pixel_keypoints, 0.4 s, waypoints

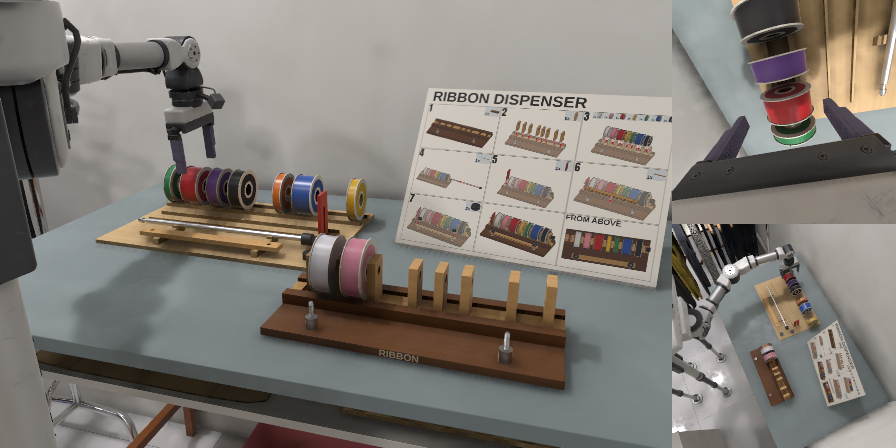R -301 -138 1227, 5 92 40, -34 39 -86, 104. Base. Camera 383, -2 -94 -33

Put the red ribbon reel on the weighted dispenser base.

R355367515378431515348461517 B500500500
